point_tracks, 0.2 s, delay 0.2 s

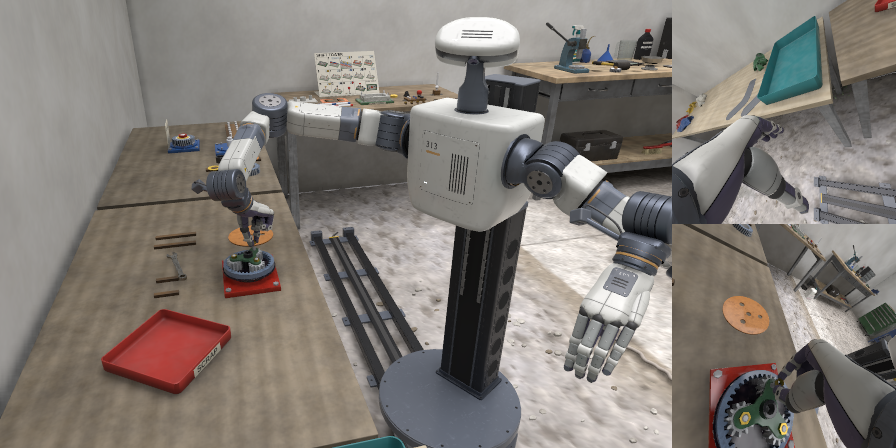R -216 43 1322, 1 90 44, 43 -40 81, 1, tips 15 36 124, 17 59 126, 6 45 62, -10 43 56, -22 42 50. L 395 192 784, 1 90 44, 72 -31 62, 96, tips 15 12 123, 21 -106 124, 4 -106 125, -13 -107 122, -28 -104 102. Base. Camera 705, -1 -90 -44
0: (248.8, 197.0, 1.270)
1: (250.4, 241.0, 1.314)
2: (255.0, 237.5, 1.331)
3: (0.015, 0.036, 0.124)
4: (0.017, 0.059, 0.126)
5: (0.006, 0.045, 0.062)
6: (-0.010, 0.043, 0.056)
7: (-0.022, 0.042, 0.050)
10: (606.4, 281.2, 0.732)
11: (603.6, 330.5, 0.820)
12: (572.8, 364.6, 0.748)
13: (0.015, 0.012, 0.123)
14: (0.021, -0.106, 0.124)
15: (0.004, -0.106, 0.125)
16: (-0.013, -0.107, 0.122)
17: (-0.028, -0.104, 0.102)
base: (0.000, 0.000, 0.000)

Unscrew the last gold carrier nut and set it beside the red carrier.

0: (258.2, 192.9, 1.300)
1: (261.3, 236.0, 1.343)
2: (261.6, 232.6, 1.361)
3: (0.017, 0.047, 0.120)
4: (0.018, 0.047, 0.121)
5: (0.006, 0.045, 0.063)
10: (606.4, 281.1, 0.732)
11: (603.6, 330.4, 0.820)
12: (572.8, 364.6, 0.748)
